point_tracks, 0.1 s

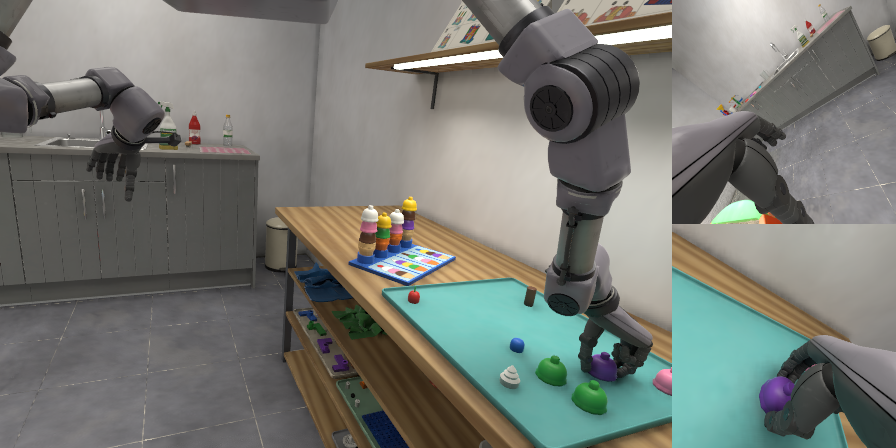R 489 259 742, -8 96 27, 100 7 5, 42, tips 15 15 125, 23 72 125, 5 72 125, -11 40 63, -27 38 57. L -492 -87 932, -29 90 34, 62 44 -65, 96, tips 15 12 123, 26 -105 124, 5 -106 125, -16 -106 122, -40 -102 103. Base. Camera 1211, 8 -96 -27
0: (621.3, 305.4, 0.709)
1: (586.9, 364.0, 0.740)
2: (619.7, 365.8, 0.743)
3: (0.015, 0.015, 0.125)
4: (0.023, 0.072, 0.125)
5: (0.005, 0.072, 0.125)
6: (-0.011, 0.040, 0.063)
7: (-0.027, 0.038, 0.057)
10: (126.5, 134.1, 0.892)
11: (127.5, 195.1, 0.894)
12: (113.5, 175.6, 0.970)
13: (0.015, 0.012, 0.123)
14: (0.026, -0.105, 0.124)
15: (0.005, -0.106, 0.125)
16: (-0.016, -0.106, 0.122)
17: (-0.040, -0.102, 0.103)
base: (0.000, 0.000, 0.000)

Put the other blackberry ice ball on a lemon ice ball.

0: (621.1, 302.0, 0.709)
1: (590.8, 361.0, 0.741)
2: (615.7, 362.3, 0.743)
3: (0.016, 0.021, 0.124)
4: (0.023, 0.069, 0.125)
5: (0.005, 0.069, 0.125)
6: (-0.011, 0.041, 0.061)
7: (-0.027, 0.038, 0.055)
10: (126.5, 134.0, 0.891)
11: (127.5, 194.9, 0.894)
12: (113.4, 175.4, 0.969)
